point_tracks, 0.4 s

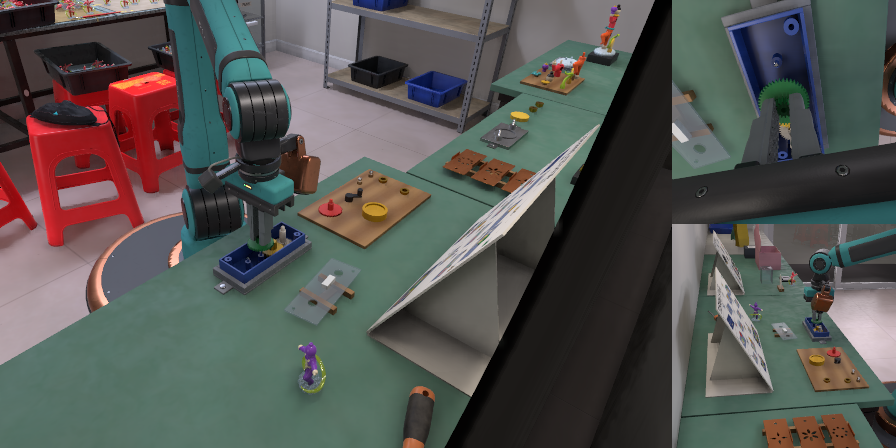R -129 19 848, -6 82 57, -79 -39 47, 12. Camera 570, 6 -82 -57
0: (257.8, 172.2, 0.780)
1: (266.2, 237.6, 0.841)
2: (252.9, 230.3, 0.856)

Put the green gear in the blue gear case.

0: (257.5, 180.4, 0.788)
1: (263.4, 243.2, 0.852)
2: (255.0, 238.4, 0.861)
